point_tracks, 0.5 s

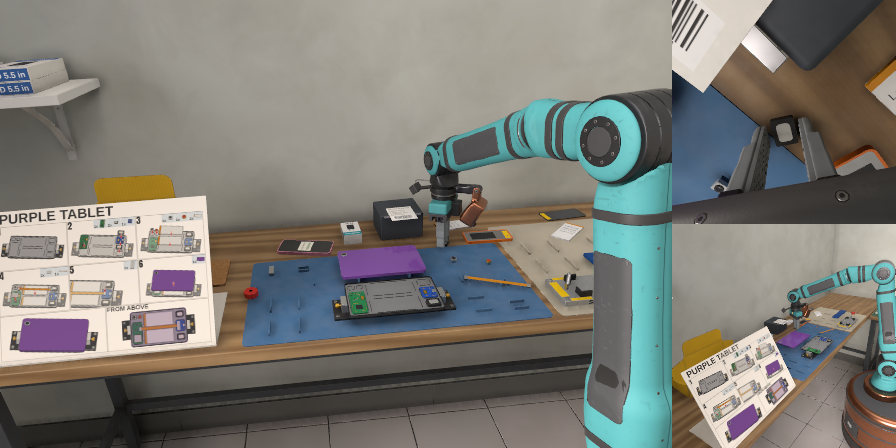R 286 42 1271, 7 92 38, 45 -37 81, 29. Base. Camera 614, -5 -90 -43
0: (442.6, 196.3, 1.225)
1: (439.5, 242.3, 1.251)
2: (444.4, 235.0, 1.291)
base: (0.000, 0.000, 0.000)

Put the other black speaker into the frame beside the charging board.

0: (442.7, 195.9, 1.224)
1: (440.2, 241.0, 1.255)
2: (443.9, 235.5, 1.285)
